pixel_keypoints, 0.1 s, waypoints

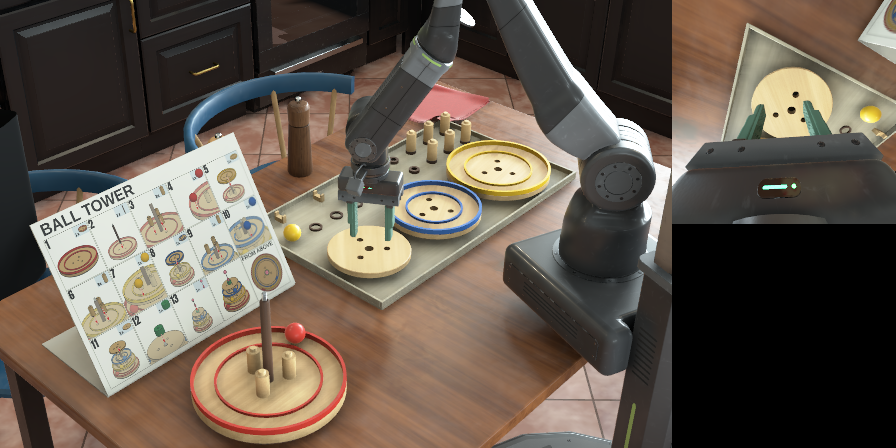R 65 13 1921, 3 84 54, -97 -11 22, 54. Base. Camera 1152, -1 -84 -55

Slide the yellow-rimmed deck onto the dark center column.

R547405521567491521529485521 B500500500
